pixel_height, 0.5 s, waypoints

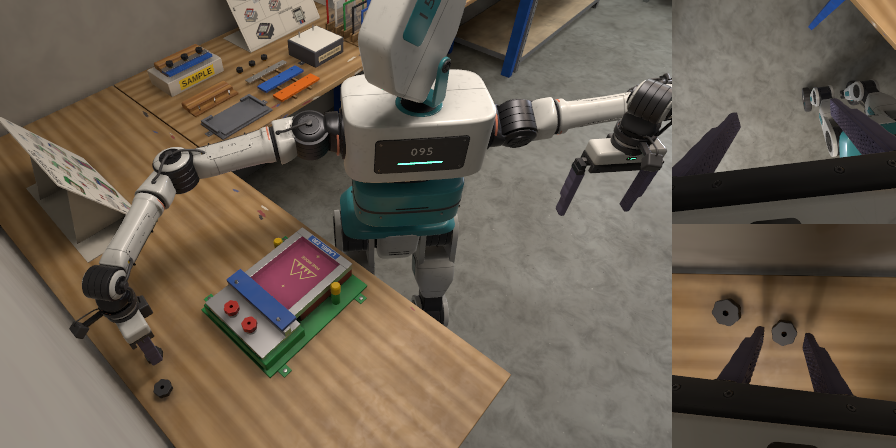R -444 979 495, 0 100 -1, -63 1 77, 55. L 529 738 689, 0 100 0, -100 0 -7, 128. Base. Camera 1026, -2 75 66, 100 2 0

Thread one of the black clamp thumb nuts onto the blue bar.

R152353020501476501498 L593205289 B500500500
